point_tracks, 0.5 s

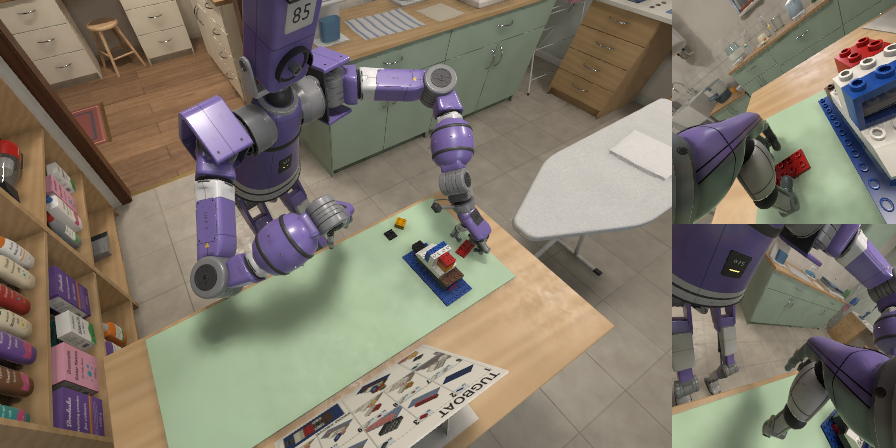R 2 20 910, 3 62 79, 30 -76 58, 53, tips 15 0 124, 15 94 126, 7 43 74, -10 40 66. L 400 70 1006, 4 62 79, -71 -53 45, 26, tips 16 -19 107, 16 -75 107, 6 -43 74, -10 -40 66. Base. Camera 1729, -3 -62 -79
0: (334.3, 201.0, 0.815)
1: (331.6, 240.5, 0.888)
2: (339.5, 220.2, 0.931)
3: (0.015, 0.000, 0.124)
4: (0.015, 0.094, 0.126)
5: (0.007, 0.043, 0.074)
6: (-0.010, 0.040, 0.066)
10: (477.4, 221.5, 0.911)
11: (459.0, 241.6, 1.016)
12: (472.3, 250.1, 0.995)
13: (0.016, -0.019, 0.107)
14: (0.016, -0.075, 0.107)
15: (0.006, -0.043, 0.074)
16: (-0.010, -0.040, 0.066)
base: (0.000, 0.000, 0.000)

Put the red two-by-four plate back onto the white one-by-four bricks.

0: (334.3, 201.0, 0.815)
1: (331.6, 240.5, 0.888)
2: (339.5, 220.1, 0.931)
5: (0.007, 0.043, 0.075)
6: (-0.010, 0.040, 0.065)
10: (474.7, 226.0, 0.928)
11: (456.7, 245.4, 1.033)
12: (470.0, 253.9, 1.012)
13: (0.016, -0.018, 0.106)
14: (0.016, -0.076, 0.107)
15: (0.006, -0.043, 0.075)
16: (-0.009, -0.040, 0.066)
